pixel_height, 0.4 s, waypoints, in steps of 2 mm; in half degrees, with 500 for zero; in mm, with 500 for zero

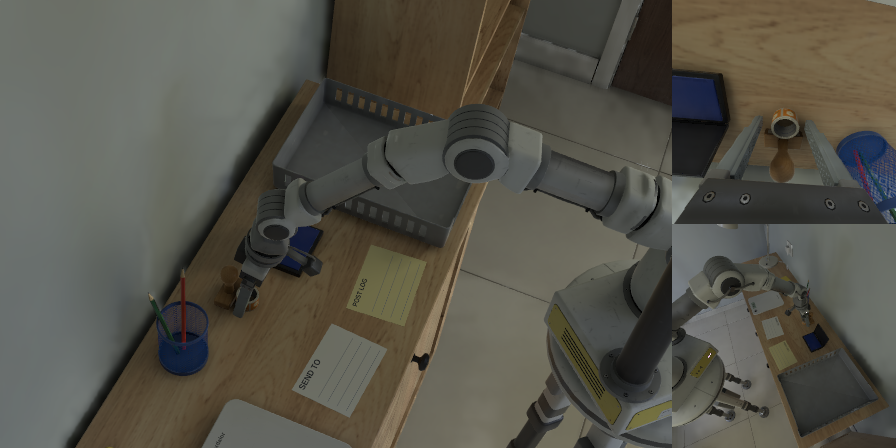R -14 1569 1094, -16 98 7, -38 0 -93, 62. Camera 2391, 7 78 62, 100 -9 0

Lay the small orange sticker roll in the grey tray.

R247294411500500500474
